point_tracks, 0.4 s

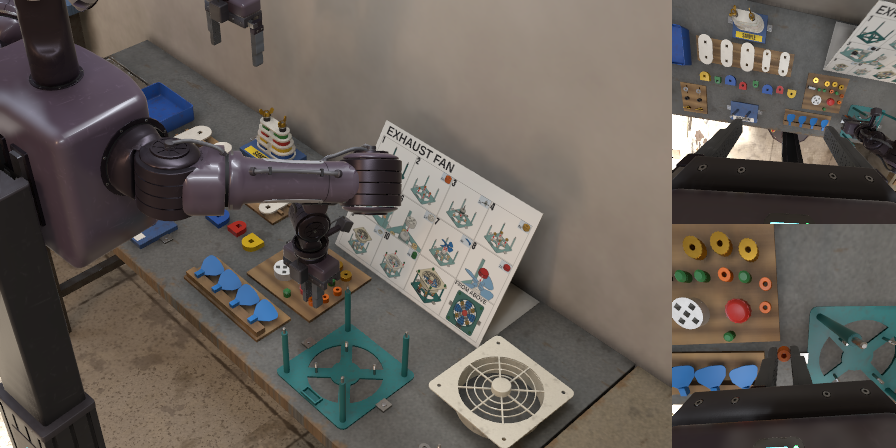R -46 146 1942, 1 75 66, 72 44 -53, 16. L -194 -343 1913, 1 76 65, 73 44 -52, 110. Base. Camera 1452, -1 -76 -65
0: (310.0, 252.4, 1.864)
1: (305.3, 292.5, 1.952)
2: (318.4, 301.3, 1.933)
10: (230.6, -8.7, 1.835)
11: (258.4, 59.1, 1.879)
12: (213.2, 36.0, 1.947)
base: (0.000, 0.000, 0.000)

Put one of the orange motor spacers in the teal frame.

0: (340.3, 279.9, 1.813)
1: (335.6, 320.9, 1.898)
2: (345.3, 328.5, 1.883)
10: (231.4, -8.4, 1.832)
11: (259.1, 59.6, 1.877)
12: (213.8, 36.4, 1.944)
